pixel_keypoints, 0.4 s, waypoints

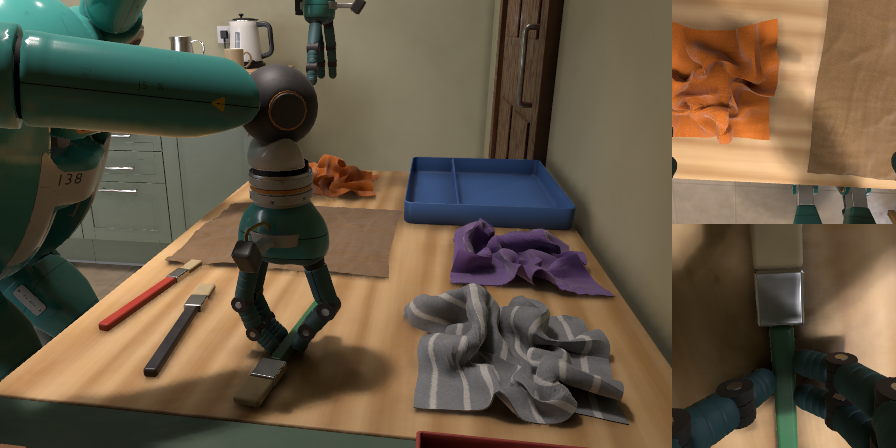R -50 115 587, 1 94 33, -95 -9 29, 9, tips 0 -13 144, 12 13 146, -12 13 146. L -30 -277 1047, 1 95 32, -16 32 -93, 126, tips 0 75 145, 12 -74 147, -12 -74 147. Base. Camera 318, -1 -95 -32

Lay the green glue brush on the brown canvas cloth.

R445451490459621493441618488t500510496i500492497m500492497 L482171500 B500500500
